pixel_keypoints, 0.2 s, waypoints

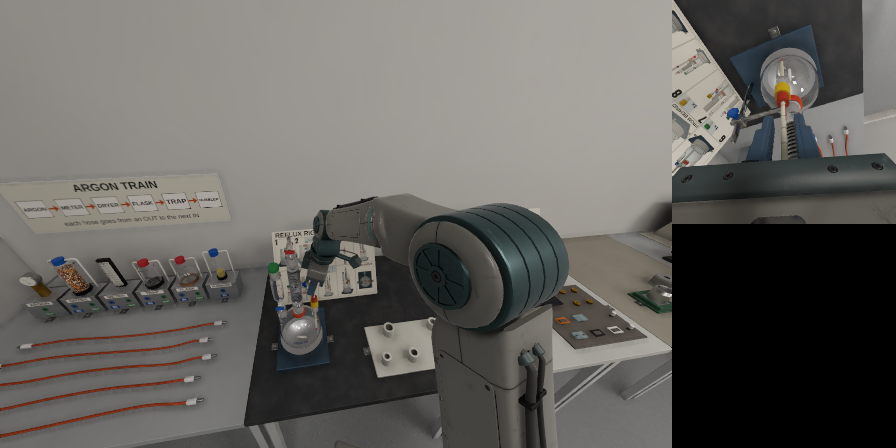R -68 182 647, -26 80 54, -13 53 -84, 22. Base. Camera 763, 0 -85 -53

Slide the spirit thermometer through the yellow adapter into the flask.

R489547495 B500500500
